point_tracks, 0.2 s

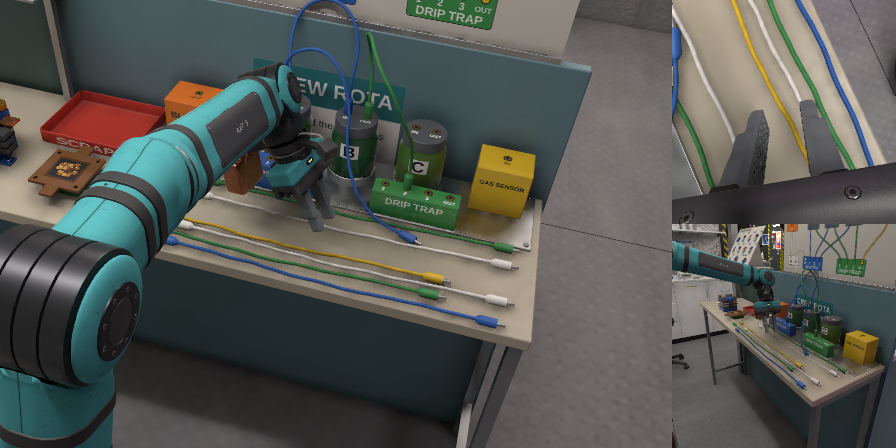R -23 -10 1167, 35 82 45, -47 57 -68, 26. Camera 860, 7 -74 -67
0: (293.3, 154.0, 1.113)
1: (327.5, 209.3, 1.182)
2: (314.0, 225.1, 1.151)

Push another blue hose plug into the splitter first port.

0: (320.1, 165.7, 1.130)
1: (361.8, 212.0, 1.199)
2: (355.2, 229.4, 1.165)
